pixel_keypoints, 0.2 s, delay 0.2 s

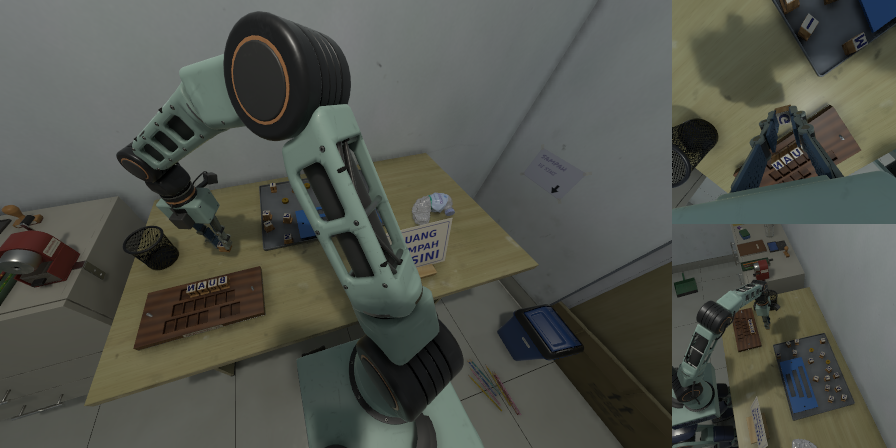R -324 50 628, 5 61 79, 99 5 -10, 21. Base. Camera 603, 0 -65 -76

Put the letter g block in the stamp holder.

R324523399354556423357564414 B500500500
